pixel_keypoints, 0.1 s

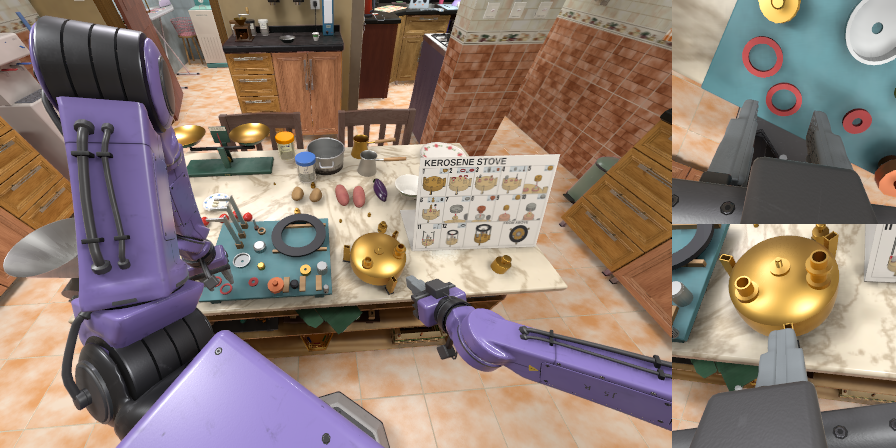R 185 143 589, -27 -21 94, 95 -25 21, 0. L -322 160 678, 0 66 75, 91 -31 27, 42. Base. Head 31 49. Camera 702, 0 -66 -75

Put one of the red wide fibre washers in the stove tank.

L370555524398583521376595521 B500500500 E499500
